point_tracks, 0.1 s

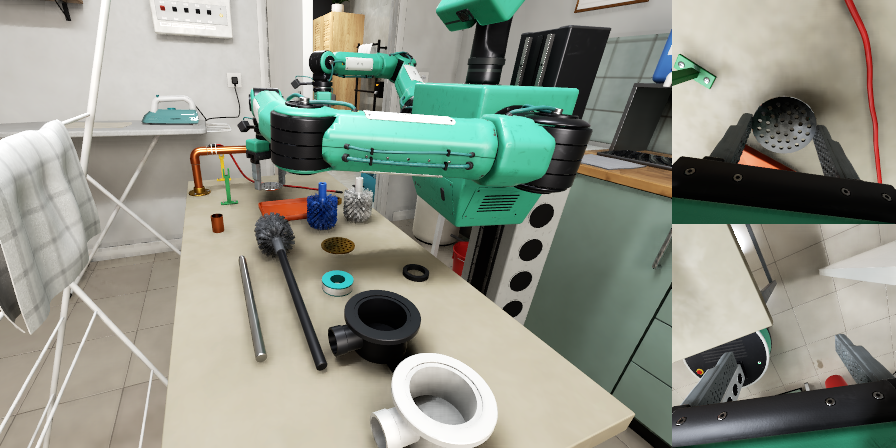R -50 -342 1150, -3 91 41, -17 -41 90, 110. L -183 -115 900, -4 91 41, 70 -27 66, 69. Camera 1139, 3 -91 -41
0: (321.2, 90.7, 1.101)
1: (323.4, 129.9, 1.092)
2: (318.6, 124.6, 1.208)
10: (267.2, 137.7, 0.850)
11: (282.2, 178.7, 0.930)
12: (255.7, 184.7, 0.871)

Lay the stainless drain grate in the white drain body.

0: (321.3, 90.7, 1.100)
1: (323.4, 129.8, 1.092)
2: (318.6, 124.5, 1.208)
10: (268.2, 122.1, 0.816)
11: (282.2, 166.1, 0.894)
12: (257.9, 171.4, 0.837)
